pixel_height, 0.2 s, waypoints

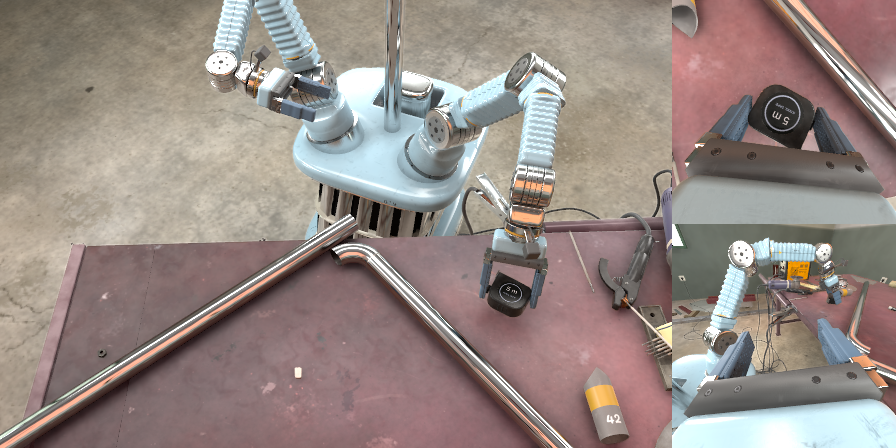R -89 1017 1096, 93 15 -33, -30 -22 -93, 90. L 278 1140 674, -14 84 -52, -97 0 26, 85. Camera 1202, -4 80 60, 100 5 0

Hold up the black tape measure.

R333119175502517496478 L506290087499483500498
